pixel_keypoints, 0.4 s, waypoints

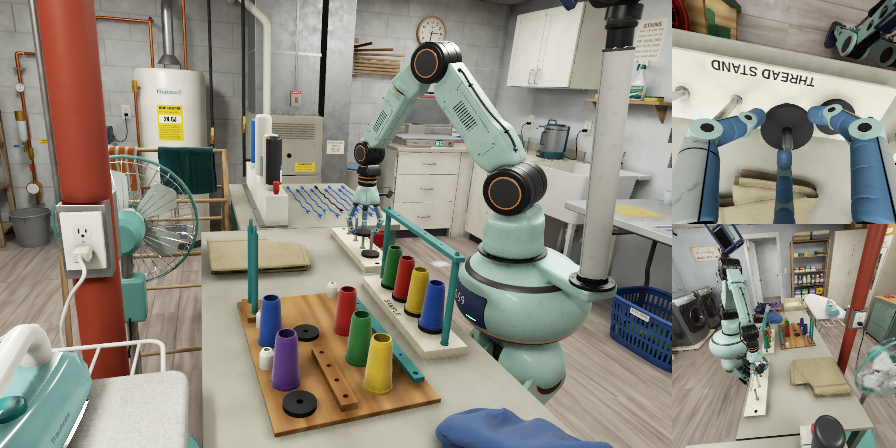R 92 18 1458, -5 96 29, -7 29 -96, 52, tips 0 -30 147, 31 18 147, -31 19 147. Base. Camera 525, 5 -95 -29

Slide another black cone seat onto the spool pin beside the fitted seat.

R528474509526522504526530514t500502500i497499499m503498500
